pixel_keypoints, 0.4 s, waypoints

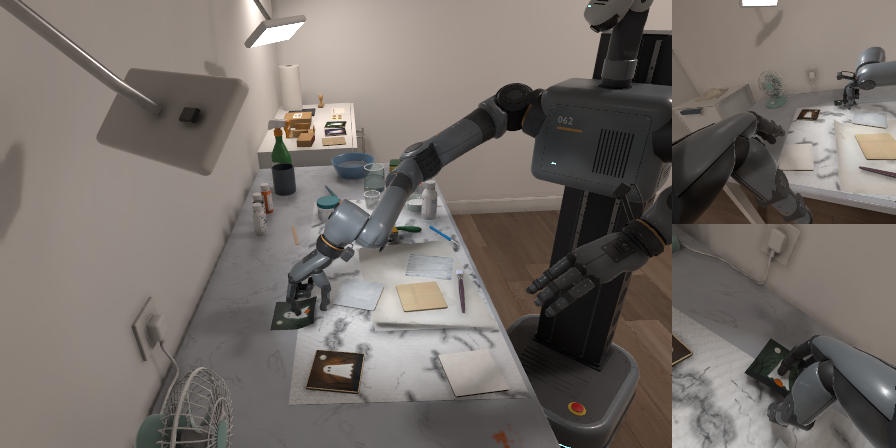R -58 187 1036, 11 93 35, -99 10 5, 24, tips 17 19 123, 26 75 125, 6 44 74, -13 40 66. L 394 110 805, -30 67 68, 85 -14 50, 96, tips 17 13 122, 29 -106 123, 6 -107 125, -18 -107 121. Camera 661, -6 -88 -47

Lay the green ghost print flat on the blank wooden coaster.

R463552502478622502465623501t501510499i499489499m500500496r500500496 L768527500m500500500
